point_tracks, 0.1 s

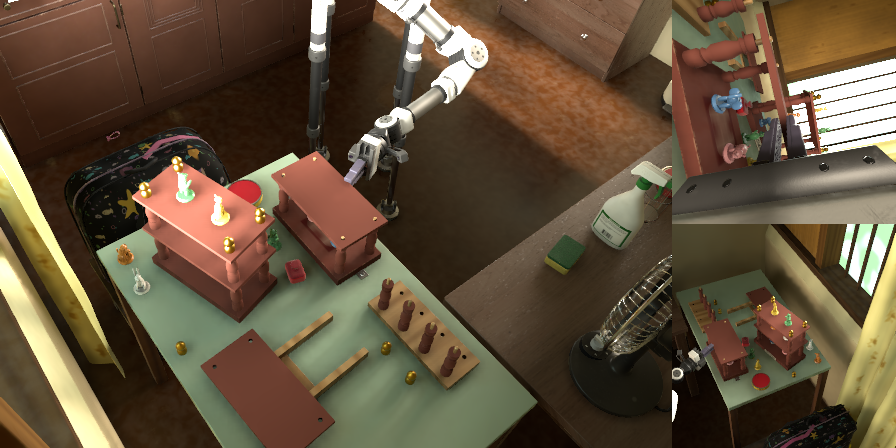R 33 -107 1515, -48 65 -59, 8 -64 -76, 9. Base. Camera 1276, 5 -61 -79
0: (370.1, 151.5, 1.586)
1: (347.9, 183.7, 1.526)
2: (349.0, 175.5, 1.504)
base: (0.000, 0.000, 0.000)

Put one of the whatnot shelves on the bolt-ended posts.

0: (369.8, 153.0, 1.590)
1: (347.9, 183.8, 1.527)
2: (348.7, 178.1, 1.511)
